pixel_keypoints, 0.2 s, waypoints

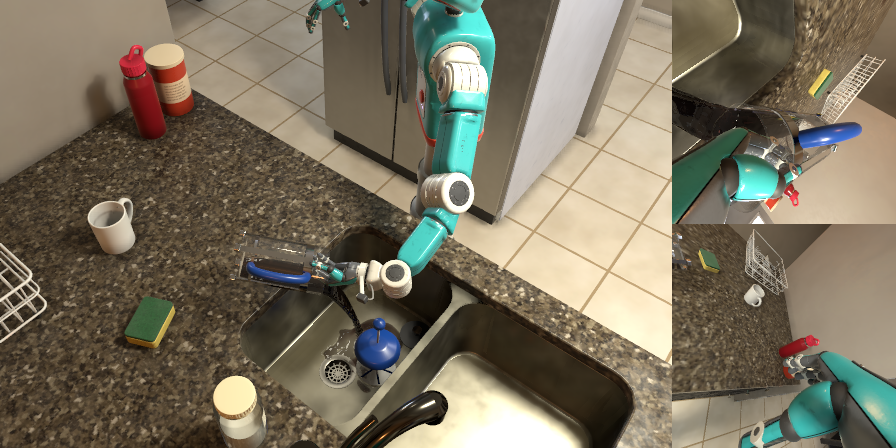R -15 -413 1308, 2 65 76, -100 8 -5, 63, tips 10 -8 81, 14 69 82, 3 70 83, -8 70 80, -19 69 68. L -45 77 1198, -83 -50 -26, 50 -45 -74, 0, tips 12 -28 81, 14 -37 82, 3 -34 82, -7 -32 79, -17 -31 72. Camera 1993, -1 -65 -76

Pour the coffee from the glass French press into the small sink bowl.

R491134500512205500473208500 L527602504481554496474562500t501467473i498523486m501511493r500504498l500500500
